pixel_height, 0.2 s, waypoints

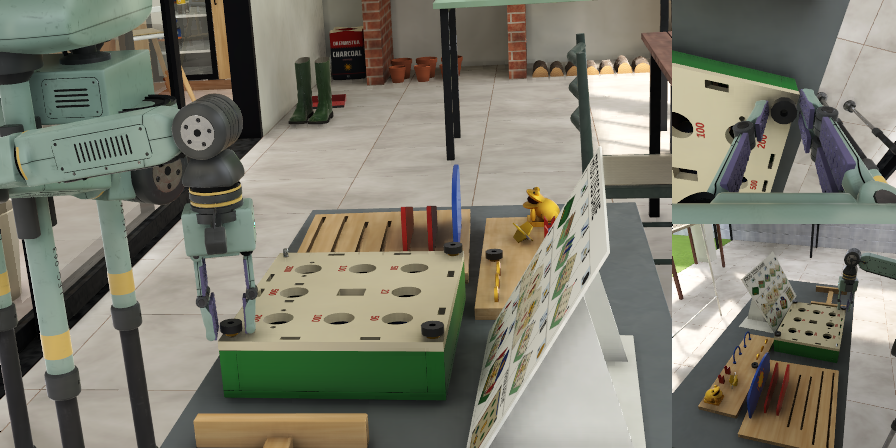R -170 508 1301, 1 100 0, -100 1 -4, 34. Base. Camera 611, -2 29 96, 100 7 0

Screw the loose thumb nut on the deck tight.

R229317104499443500500 B500500500
